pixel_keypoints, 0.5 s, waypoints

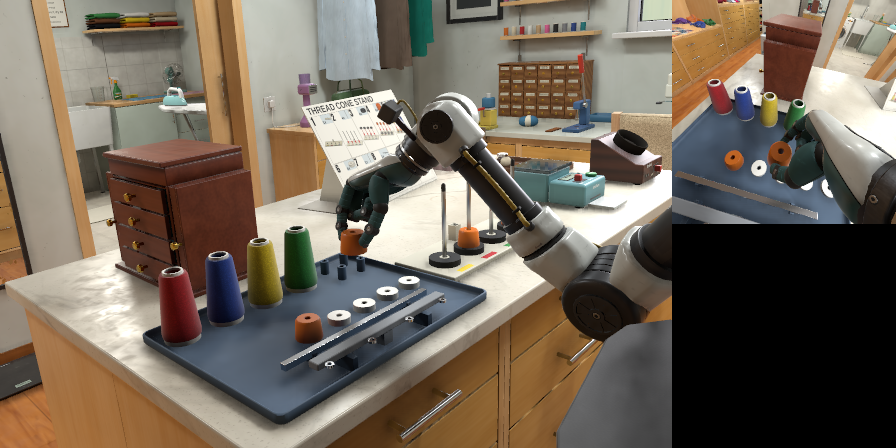R 27 17 915, -29 96 -3, -64 -18 74, 20, tips 15 22 124, 16 69 125, 7 45 63, -10 42 56, -22 42 51. Base. Camera 416, -7 -95 -29

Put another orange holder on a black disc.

R594346549567451573561446564t501514497i502486497m500500500r500501499l501500500 B500500500
